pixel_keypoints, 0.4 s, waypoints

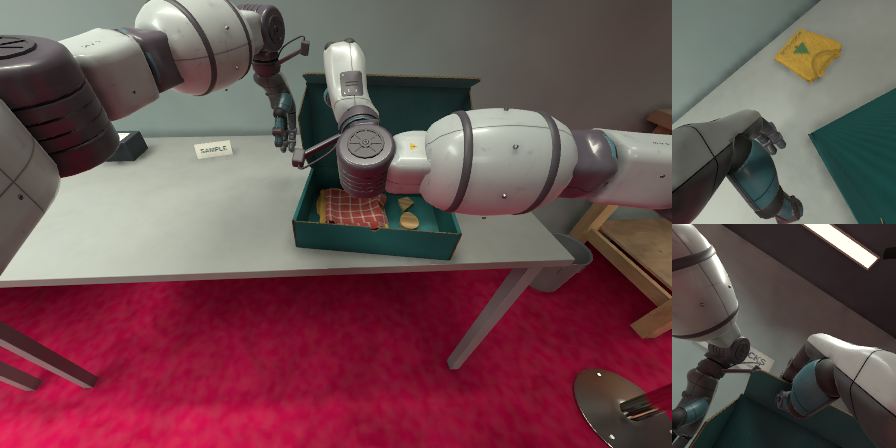R -1 -293 524, -9 -46 88, -2 -88 -47, 0, tips 21 48 153, 30 67 155, 5 66 154. L -141 -220 713, -2 99 17, -5 16 -99, 86, tips 21 -5 153, 30 -112 155, 6 -111 155. Base. Head -5 42. Camera 490, 0 -74 -67

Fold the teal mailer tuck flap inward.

R504296487498299486498282485t502521492i500487495m500494497 L447308500443374494452382505t500499500i500500500m500500500 B500500500 E499499
